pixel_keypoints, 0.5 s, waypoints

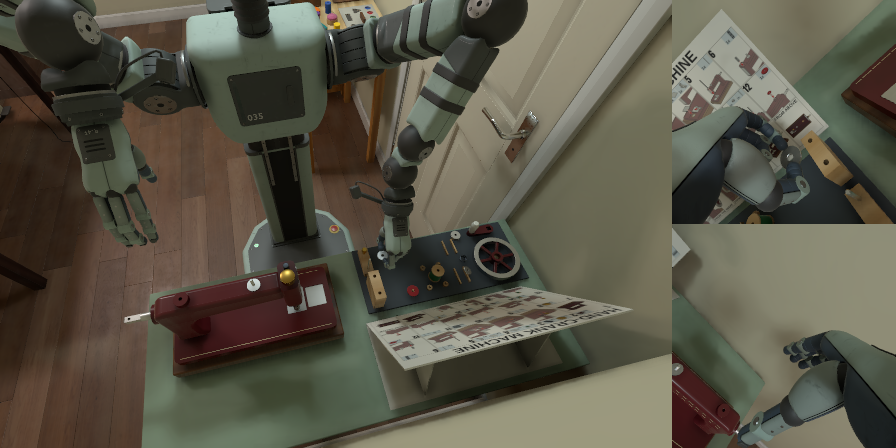R -247 -25 453, 0 53 85, 24 82 -51, 81, tips 13 -10 103, 18 89 104, 3 90 105, -11 90 102. L 107 74 778, -17 56 81, -22 -82 52, 10, tips 15 -23 91, 15 -54 91, 6 -38 54, -8 -35 48. Base. Camera 849, 0 -53 -85

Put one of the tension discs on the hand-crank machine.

R260370500 L543475339525521360527534365t500497498i501504498m500500500r500500500 B500500500
